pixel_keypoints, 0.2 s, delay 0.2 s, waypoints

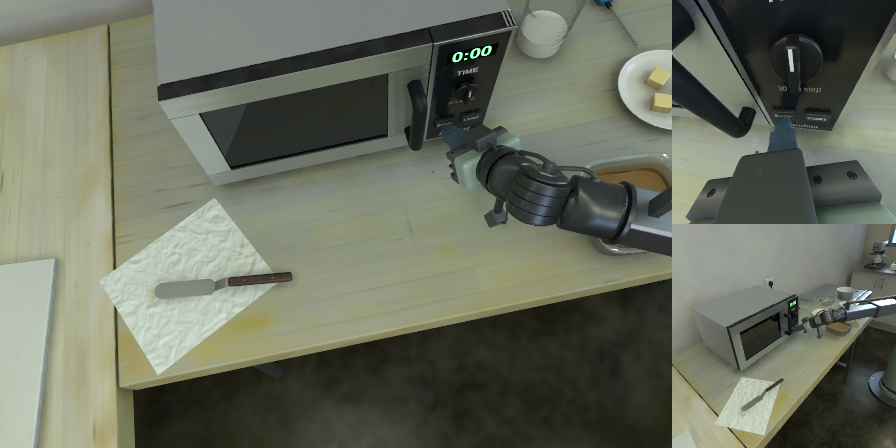R 187 -145 843, -34 -49 80, 89 -45 10, 0. Camera 816, -9 -37 -92

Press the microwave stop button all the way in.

R652398507605360506616352506
